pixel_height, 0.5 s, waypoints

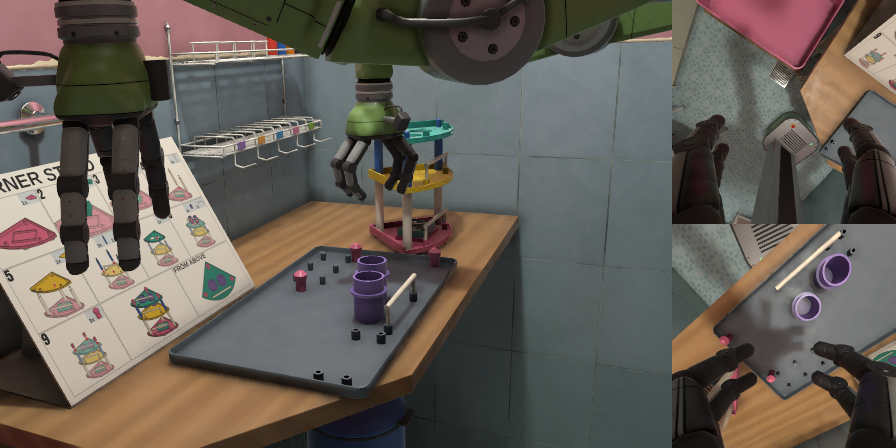R 58 237 1047, 0 100 0, -87 0 -50, 62, tips 18 -39 140, 18 39 140, -18 39 140, -18 -39 140. L -182 140 516, 0 100 0, -10 0 99, 126, tips 18 74 147, 18 -74 147, -18 -74 147, -18 74 147. Base. Camera 409, -1 27 96, 100 4 0

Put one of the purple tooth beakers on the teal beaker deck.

R370253085500535500499t500500500i500500500m500500500r500500500 L124226269500500500500 B500500500
